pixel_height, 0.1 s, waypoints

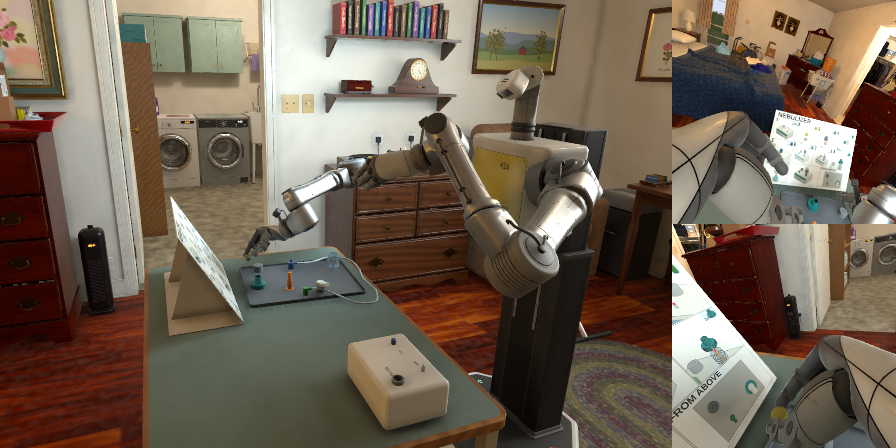R -279 583 1464, -61 72 -33, -48 0 88, 5, tips 16 34 134, 17 63 136, 7 48 71, -11 45 62. L 80 262 1182, -41 59 69, 86 1 51, 23, tips 14 -24 134, 17 -78 136, 7 -47 81, -11 -43 71. Base. Camera 658, 1 31 95, 100 -2 0

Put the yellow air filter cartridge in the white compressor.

R257257094500480500495t501514496i502485495m500500497r500500500 L365179396500500500501t500501500i500500500m500500500r500500500 B500500500
